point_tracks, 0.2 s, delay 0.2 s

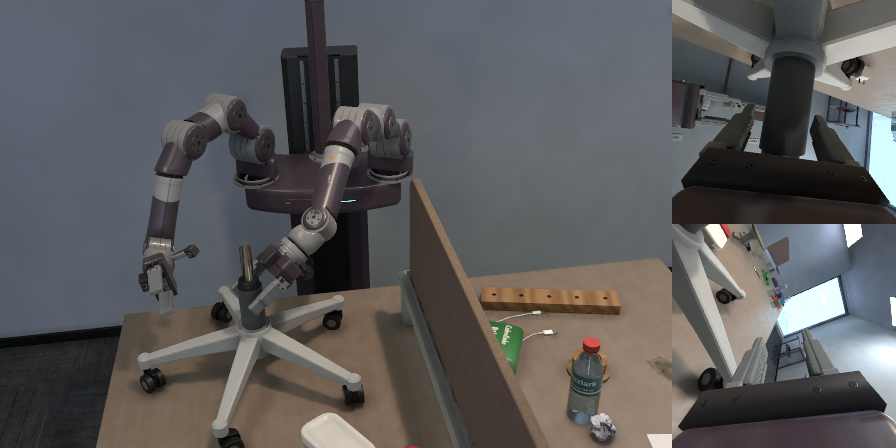R -382 167 1674, 23 47 -85, -25 -82 -52, 50. L -191 159 1646, -69 71 -11, 52 39 -76, 78. Base. Camera 1146, -5 -87 -49
0: (158.7, 270.3, 1.776)
1: (166.2, 311.3, 1.692)
2: (154.4, 286.7, 1.655)
10: (285.2, 256.9, 1.659)
11: (256.2, 307.7, 1.609)
12: (236.6, 286.6, 1.684)
base: (0.000, 0.000, 0.000)

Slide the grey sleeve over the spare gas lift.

0: (158.7, 270.4, 1.776)
1: (166.2, 311.4, 1.692)
2: (154.4, 286.8, 1.655)
10: (295.0, 249.9, 1.666)
11: (266.4, 300.3, 1.616)
12: (246.5, 279.6, 1.691)
